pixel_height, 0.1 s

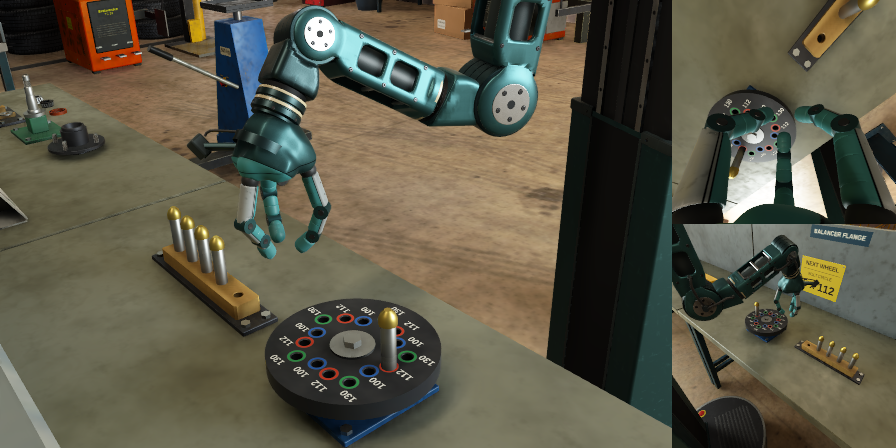R -86 388 757, 1 100 0, 66 -1 75, 31, tips 0 -23 152, 21 12 153, -21 12 153. Base. Camera 547, -2 44 90, 100 5 0

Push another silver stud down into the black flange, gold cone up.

R255227156501515501501i500500500m499500500 B500500500
